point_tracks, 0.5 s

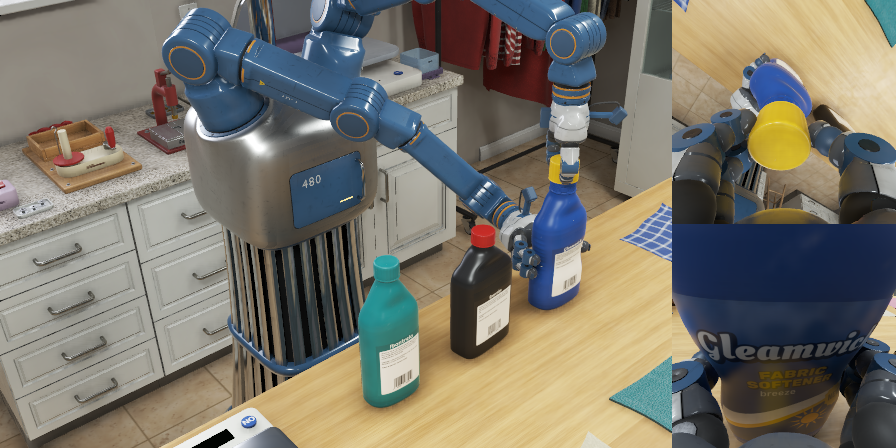R 400 54 1423, 48 51 -72, -88 28 -38, 95, tips 0 -59 116, 15 58 118, -15 59 118. L 390 -102 1324, 7 87 49, -14 50 -86, 40, tips 0 30 115, 16 -32 117, -15 -32 117. Camera 1765, -7 -87 -49
0: (511.3, 219.4, 1.509)
1: (577.0, 243.3, 1.445)
2: (528.6, 262.1, 1.401)
3: (0.000, -0.059, 0.116)
4: (0.015, 0.058, 0.118)
5: (-0.015, 0.059, 0.118)
10: (569.6, 96.4, 1.265)
11: (565.8, 170.8, 1.298)
12: (561.8, 155.8, 1.349)
13: (0.000, 0.030, 0.115)
14: (0.016, -0.032, 0.117)
15: (-0.015, -0.032, 0.117)

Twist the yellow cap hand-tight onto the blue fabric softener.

0: (511.1, 219.3, 1.509)
1: (573.8, 244.4, 1.442)
2: (531.6, 260.7, 1.404)
3: (0.000, -0.040, 0.118)
4: (0.016, 0.039, 0.118)
5: (-0.016, 0.040, 0.119)
10: (568.4, 106.6, 1.274)
11: (562.7, 178.2, 1.315)
12: (562.3, 166.8, 1.352)
13: (0.000, 0.014, 0.108)
14: (0.011, -0.017, 0.112)
15: (-0.010, -0.017, 0.111)
